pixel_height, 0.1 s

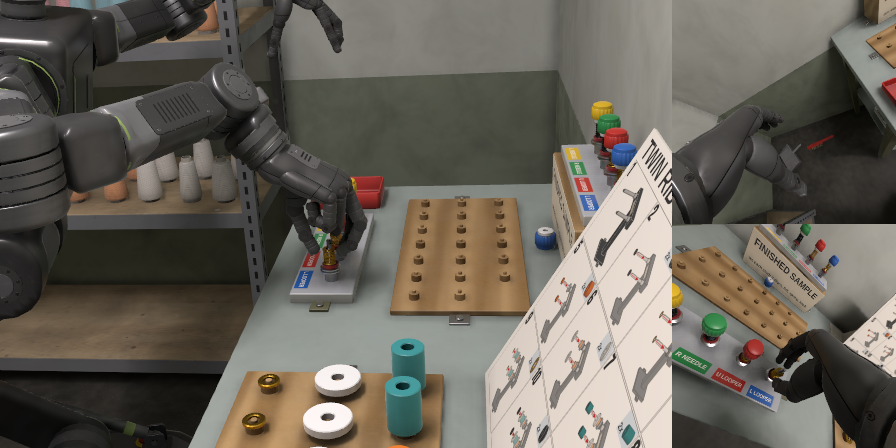R -42 444 995, 4 100 0, 99 -4 -14, 22, tips 15 28 124, 24 65 125, 6 65 125, -10 42 58, -22 41 54. L -79 312 1562, 0 100 0, -99 0 -12, 96, tips 15 12 123, 21 -106 124, 4 -106 125, -13 -107 122, -28 -104 102. Base. Camera 508, -3 39 92, 100 7 0

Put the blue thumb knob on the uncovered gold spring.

R326235074500500500501t500500500i500500500m500500500r500498506l501498505 L304048196 B500500500
